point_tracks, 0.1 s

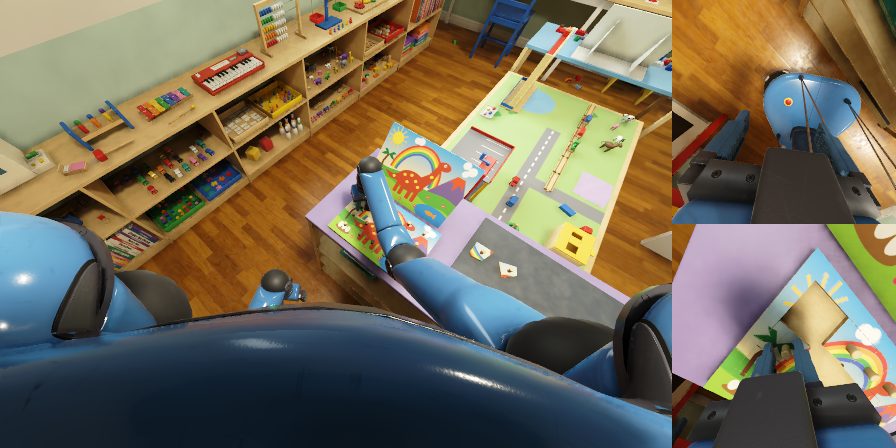R 106 -73 906, 0 46 89, 98 -17 9, 28. L -169 266 823, 0 46 89, 99 10 -5, 94. Base. Camera 1580, 0 -46 -89
0: (364.7, 187.1, 0.799)
1: (355.4, 205.9, 0.904)
2: (367.0, 203.9, 0.908)
10: (282.2, 288.9, 0.717)
11: (304.3, 297.1, 0.821)
12: (273.8, 293.6, 0.826)
base: (0.000, 0.000, 0.000)

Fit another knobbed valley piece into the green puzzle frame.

0: (365.3, 185.6, 0.791)
1: (355.8, 204.7, 0.896)
2: (367.5, 202.7, 0.900)
10: (282.2, 289.0, 0.717)
11: (304.4, 297.1, 0.821)
12: (273.8, 293.7, 0.826)
